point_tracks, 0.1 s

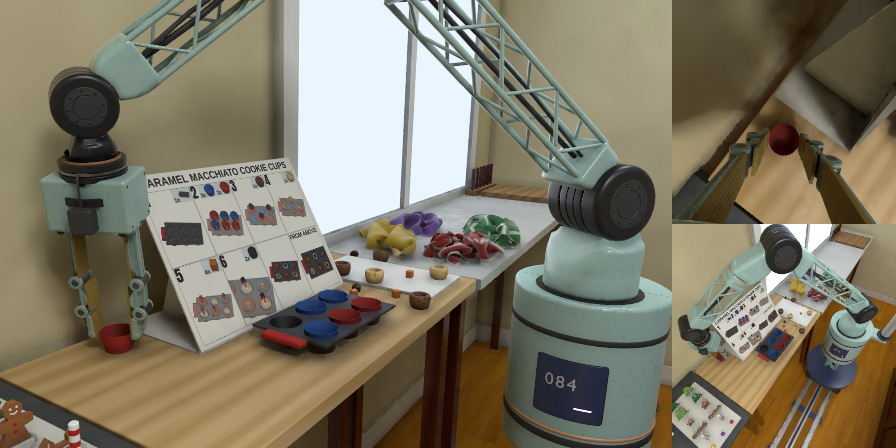R -343 149 900, -2 93 38, 100 4 -5, 53. Base. Camera 397, 2 -98 -21
0: (104.7, 248.9, 0.854)
1: (92.1, 317.8, 0.902)
2: (138.2, 319.9, 0.898)
base: (0.000, 0.000, 0.000)

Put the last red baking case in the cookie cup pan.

0: (104.6, 246.6, 0.854)
1: (93.1, 315.7, 0.901)
2: (137.0, 317.8, 0.897)
